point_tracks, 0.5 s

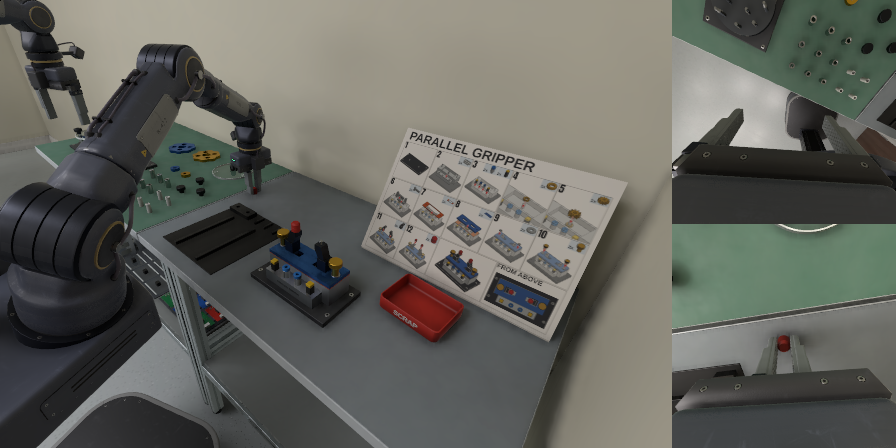R -251 -109 1052, -4 84 53, 70 -36 62, 17. L -699 -279 894, -4 85 53, 94 21 -28, 110. Base. Camera 494, 4 -85 -53
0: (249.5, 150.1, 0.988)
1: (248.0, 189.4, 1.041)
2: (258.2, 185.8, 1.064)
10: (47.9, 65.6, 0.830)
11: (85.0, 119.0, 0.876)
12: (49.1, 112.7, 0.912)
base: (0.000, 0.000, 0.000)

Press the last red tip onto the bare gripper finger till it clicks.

0: (255.8, 135.7, 0.936)
1: (256.4, 177.0, 0.994)
2: (262.1, 175.1, 1.006)
10: (47.7, 65.5, 0.830)
11: (84.8, 119.0, 0.875)
12: (48.9, 112.7, 0.912)
